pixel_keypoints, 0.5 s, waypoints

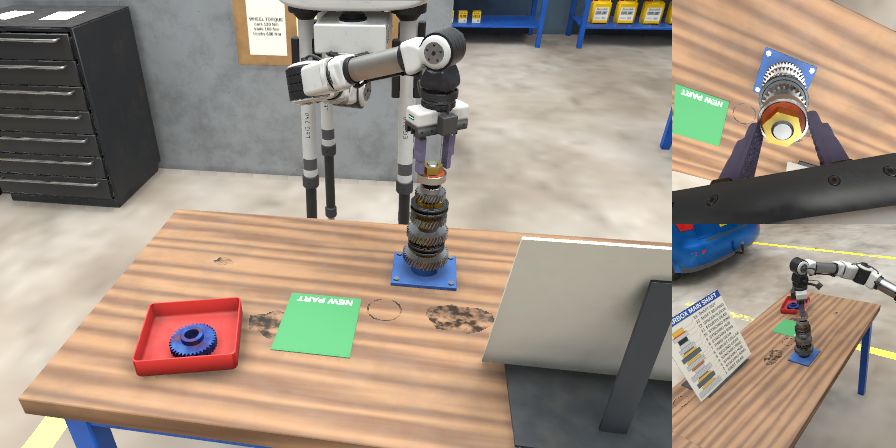R 192 -118 1072, 2 85 52, 91 -22 34, 50. Base. Camera 726, -2 -85 -52

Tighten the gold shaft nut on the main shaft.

R600322501585413505605407497 B500500500
